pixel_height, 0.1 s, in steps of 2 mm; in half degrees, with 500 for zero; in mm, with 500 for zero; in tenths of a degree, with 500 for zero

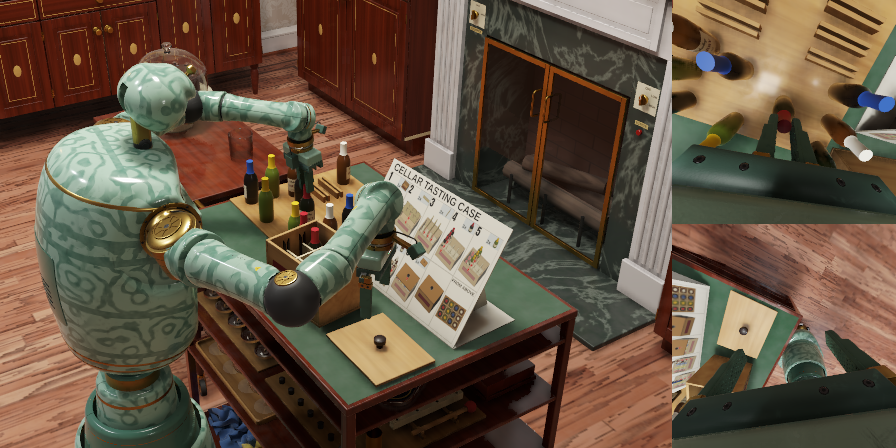R 78 1032 1452, -1 100 0, -34 0 -94, 110. L -78 1154 2124, 9 99 8, 63 1 -78, 18. Base. Camera 2072, 0 51 86, 100 0 0

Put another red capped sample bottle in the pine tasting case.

R375294520 L306181464500500499482 B500500500
